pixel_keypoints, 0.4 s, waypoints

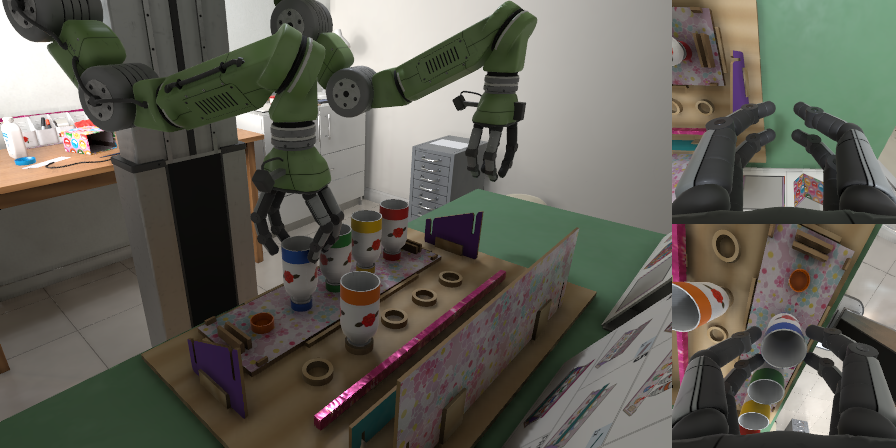R -55 31 663, 1 92 40, -92 -15 37, 48, tips 18 -32 146, 18 32 146, -18 32 147, -18 -32 146. L 301 -105 879, 1 92 40, 70 -29 65, 19, tips 18 18 146, 18 -17 146, -18 -18 146, -18 17 146. Base. Camera 1257, -1 -92 -40

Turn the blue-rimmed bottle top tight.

R458412500481523535443535464t500505500i500495500m500495500r500505500 L660326501656415503646422498t500500499i500500500m500500500r500500500
